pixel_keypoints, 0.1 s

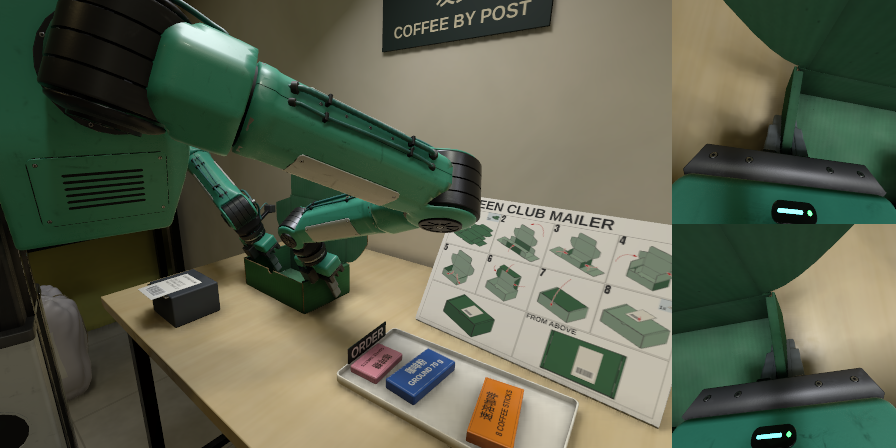R -8 165 922, 35 75 56, 72 17 -67, 9. L -177 122 1079, 35 73 58, 72 18 -67, 9. Base. Camera 436, -1 -96 -27

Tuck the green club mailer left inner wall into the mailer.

R477552501489597509503606494 L419525506445571500434564512 B500500500
